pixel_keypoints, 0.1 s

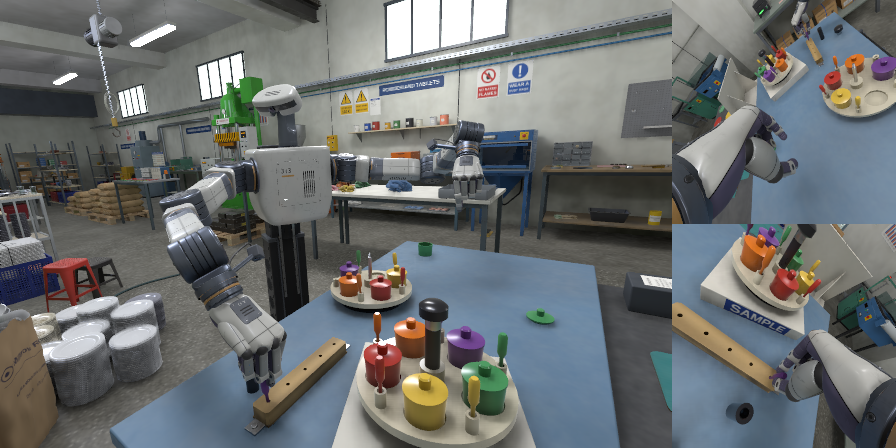R -109 242 510, 5 97 23, 85 8 -52, 2, tips 15 31 125, 17 51 126, 6 44 71, -10 41 63, -21 40 56. L 347 -53 911, 6 97 23, 38 -23 90, 20, tips 15 -22 124, 15 -72 125, 6 -43 74, -10 -40 66, -21 -39 60. Base. Camera 416, -5 -97 -23

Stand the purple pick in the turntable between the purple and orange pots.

R422608494426710492434716497t502509498i501497498m500500498r500500498l500501498 L623406500622469496621472504t500500500i500500500m500500500r500500500l500500500 B500500500
